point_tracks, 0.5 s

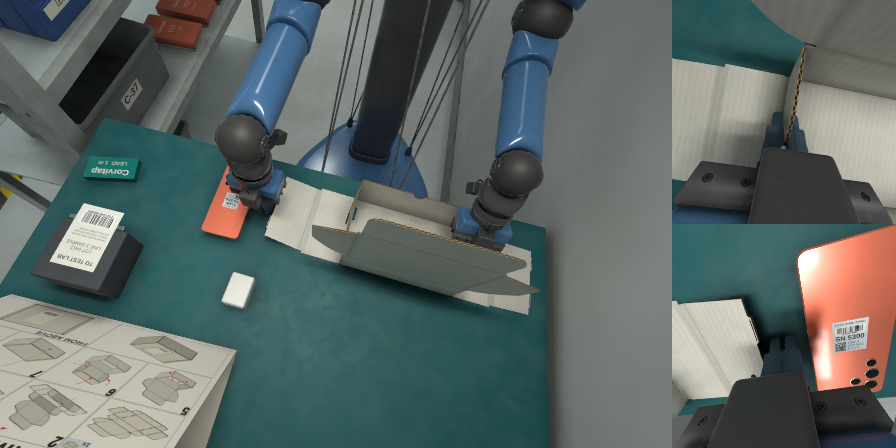R -149 -40 734, -3 39 92, -96 -26 8, 5. L 251 82 714, -21 74 64, -96 -27 0, 7. Base. Camera 687, 10 -38 -92
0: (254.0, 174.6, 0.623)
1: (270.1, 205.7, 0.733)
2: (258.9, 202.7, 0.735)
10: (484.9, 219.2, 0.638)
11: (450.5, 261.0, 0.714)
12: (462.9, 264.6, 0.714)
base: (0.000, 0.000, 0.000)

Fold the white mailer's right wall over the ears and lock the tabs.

0: (260.9, 173.0, 0.610)
1: (287.8, 206.9, 0.712)
2: (275.7, 204.8, 0.719)
10: (483.6, 219.8, 0.642)
11: (451.2, 262.0, 0.718)
12: (460.5, 264.6, 0.718)
base: (0.000, 0.000, -0.001)
